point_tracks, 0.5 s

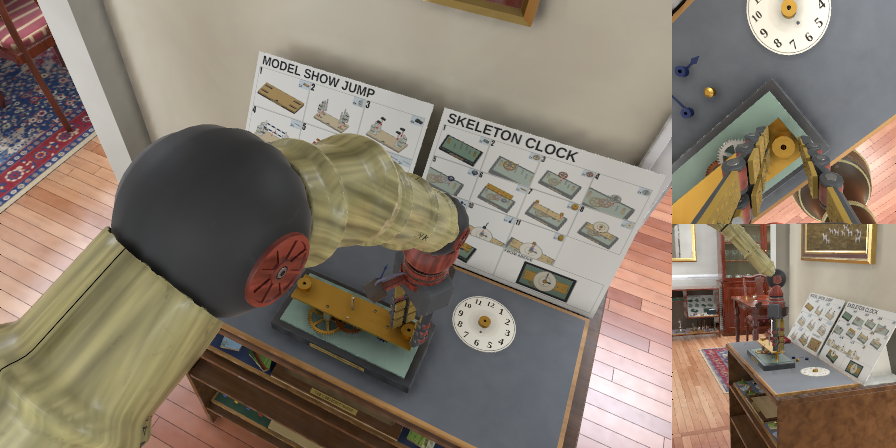R 126 175 876, -1 63 77, 43 70 -57, 33. Base. Camera 895, 1 -64 -77
0: (418.7, 288.1, 0.783)
1: (401.3, 313.3, 0.892)
2: (417.4, 338.9, 0.861)
base: (0.000, 0.000, 0.000)

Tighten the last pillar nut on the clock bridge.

0: (418.2, 287.9, 0.783)
1: (399.3, 321.6, 0.881)
2: (418.7, 330.4, 0.871)
